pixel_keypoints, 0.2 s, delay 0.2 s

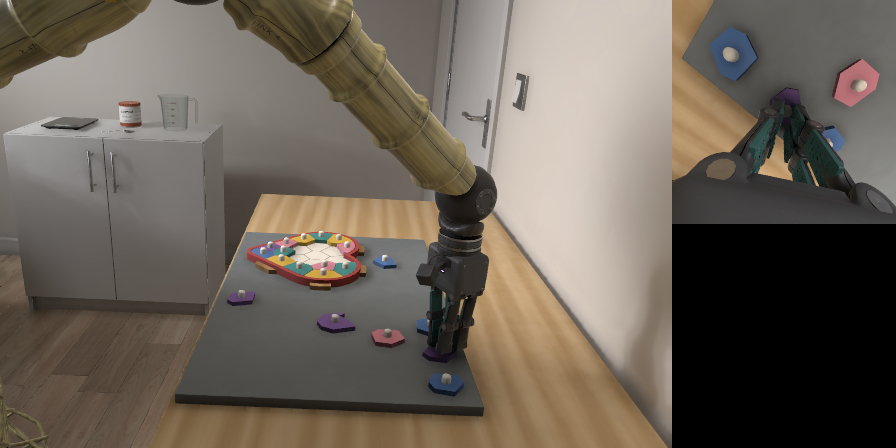R 173 175 931, -5 94 33, -45 -31 84, 12. Base. Camera 1310, 4 -94 -33

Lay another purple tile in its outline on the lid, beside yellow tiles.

R619544497614656503606647492 B500500500
